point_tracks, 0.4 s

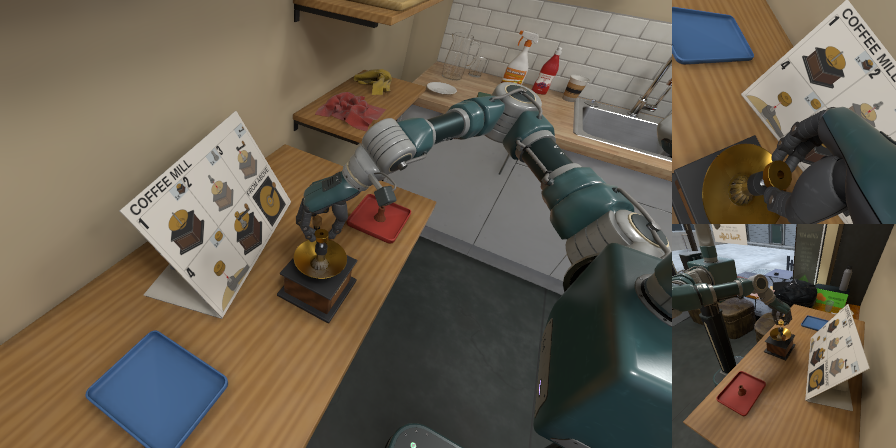R -29 19 693, -8 72 69, -99 -1 -11, 22, tips 15 27 124, 23 65 125, 6 64 125, -10 43 56, -22 41 51. Base. Camera 675, 9 -73 -68
0: (324.0, 185.3, 0.610)
1: (331.0, 232.4, 0.695)
2: (310.2, 232.4, 0.691)
3: (0.015, 0.027, 0.124)
4: (0.023, 0.065, 0.125)
5: (0.006, 0.064, 0.125)
6: (-0.010, 0.043, 0.056)
7: (-0.022, 0.041, 0.051)
base: (0.000, 0.000, 0.000)

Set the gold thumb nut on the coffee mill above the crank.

0: (324.7, 186.2, 0.612)
1: (327.4, 233.1, 0.696)
2: (313.9, 233.0, 0.693)
3: (0.016, 0.041, 0.120)
4: (0.022, 0.059, 0.123)
5: (0.006, 0.057, 0.123)
6: (-0.010, 0.044, 0.056)
7: (-0.021, 0.041, 0.051)
